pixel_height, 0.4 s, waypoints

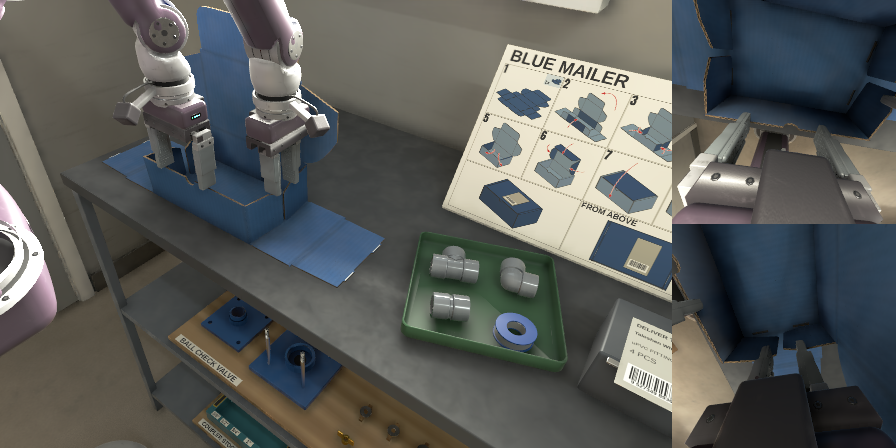R -73 419 645, 1 100 1, 58 -2 82, 34. L -230 408 653, -1 100 0, 81 1 -58, 92. Base. Camera 505, 2 62 79, 100 -4 0

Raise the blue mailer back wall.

R280188070498500502502 L164137125499500500428 B500500500
